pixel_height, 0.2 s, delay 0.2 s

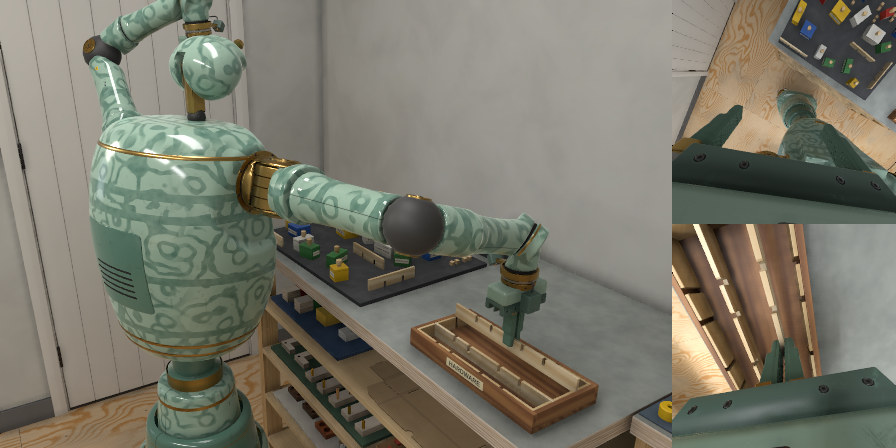R 333 613 1024, -1 100 2, 86 0 51, 5. L -329 195 1563, 6 100 7, 77 0 -64, 110. Base. Camera 680, 0 34 94, 100 1 0

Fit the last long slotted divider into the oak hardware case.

R510342057497500499495 L206084485 B500500500
